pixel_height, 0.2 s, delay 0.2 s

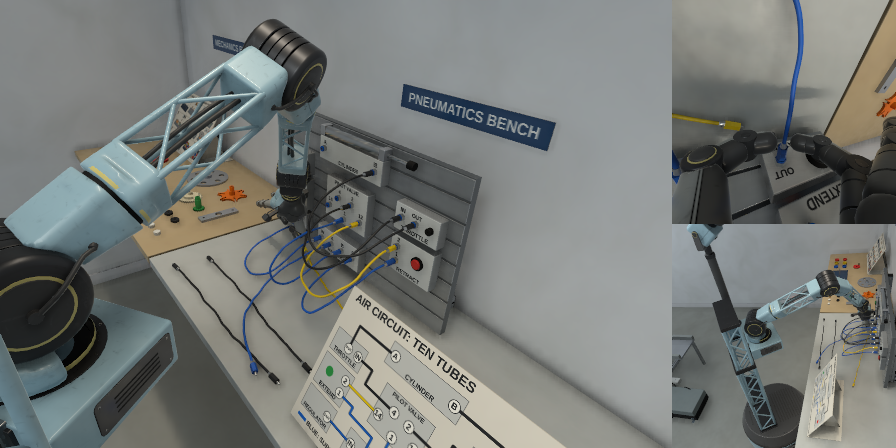R -120 691 1210, -8 88 47, -66 -40 64, 15, tips 0 -20 158, 30 124 158, 0 18 160, -30 125 156. Base. Camera 769, 3 49 87, 100 -5 0

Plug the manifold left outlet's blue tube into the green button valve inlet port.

R276222128492516499499t500500500i500501499m500500500r500500500 B500500500
